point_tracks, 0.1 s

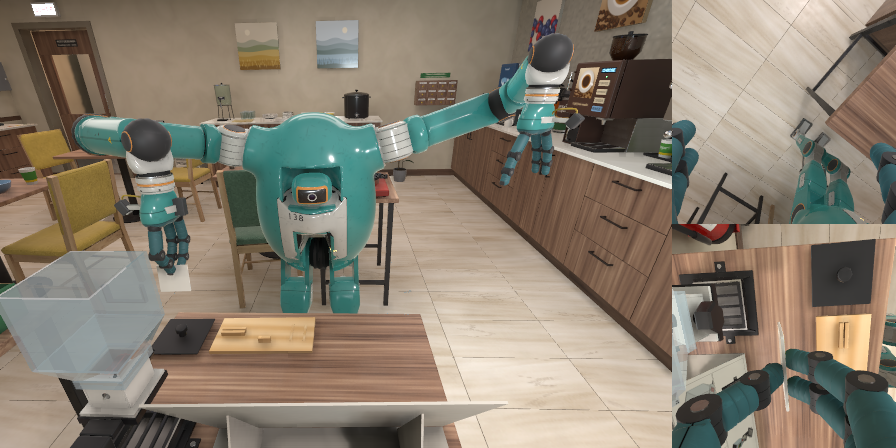R -317 80 627, 2 95 32, 3 -32 95, 0, tips 0 -7 145, 12 7 147, -12 8 146. L 420 -114 724, 2 91 40, -83 24 -50, 126, tips 0 75 145, 12 -74 147, -12 -74 147. Base. Camera 601, -2 -91 -41
0: (159.3, 204.1, 0.589)
1: (168.5, 266.4, 0.618)
2: (173.7, 261.9, 0.637)
3: (0.000, -0.007, 0.145)
4: (0.012, 0.007, 0.147)
5: (-0.012, 0.008, 0.146)
10: (535.7, 115.3, 0.676)
11: (504.7, 177.2, 0.687)
12: (539.9, 166.8, 0.761)
13: (0.000, 0.075, 0.145)
14: (0.012, -0.074, 0.147)
15: (-0.012, -0.074, 0.147)
base: (0.000, 0.000, 0.000)

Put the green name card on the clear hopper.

0: (144.0, 187.0, 0.563)
1: (148.8, 255.3, 0.576)
2: (155.3, 252.1, 0.596)
3: (0.000, 0.001, 0.142)
4: (0.012, 0.001, 0.144)
5: (-0.012, 0.002, 0.143)
10: (535.6, 115.3, 0.676)
11: (504.7, 177.2, 0.687)
12: (539.9, 166.7, 0.761)
